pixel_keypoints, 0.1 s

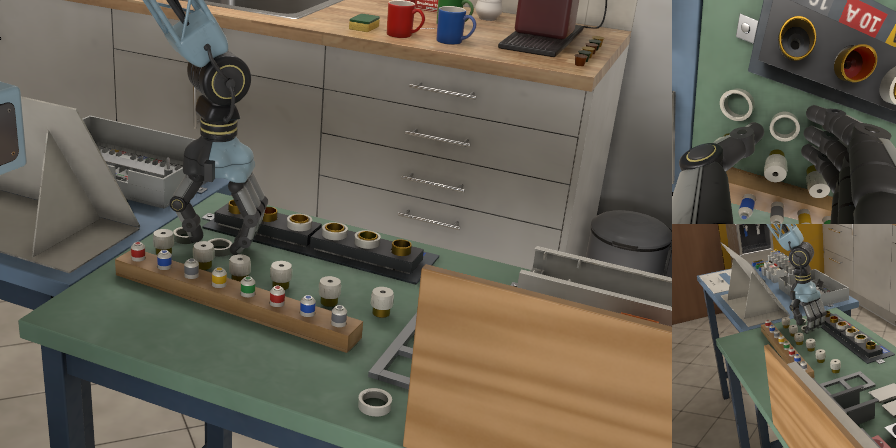R -199 15 1605, -5 90 43, 99 11 -11, 54, tips 0 -40 176, 30 37 178, 0 38 178, -30 37 178. Camera 742, 5 -90 -43

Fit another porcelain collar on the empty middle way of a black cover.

R383422503363516503402523503t500503500i500497500m500497500r500497500
